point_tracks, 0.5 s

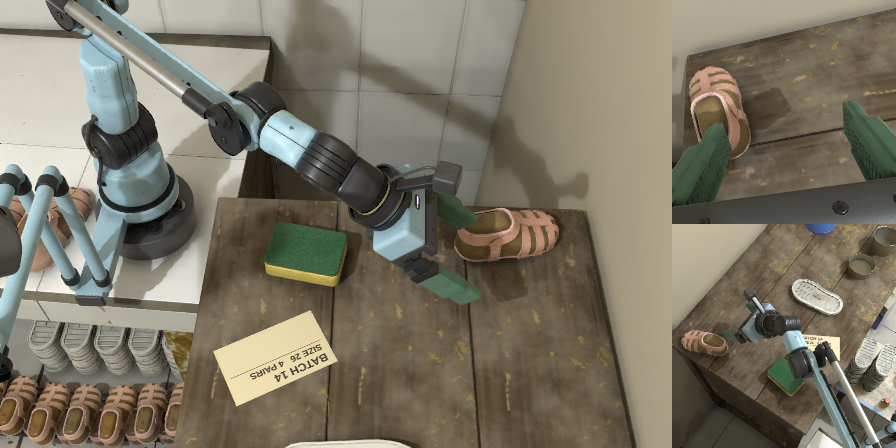R 146 35 818, 73 45 52, -7 80 -59, 94. Camera 769, 0 -60 -80
0: (390.5, 205.3, 0.756)
1: (460.5, 214.3, 0.852)
2: (464.0, 296.5, 0.784)

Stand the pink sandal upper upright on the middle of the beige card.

0: (393.3, 188.6, 0.772)
1: (454.9, 190.5, 0.875)
2: (470.1, 269.6, 0.809)
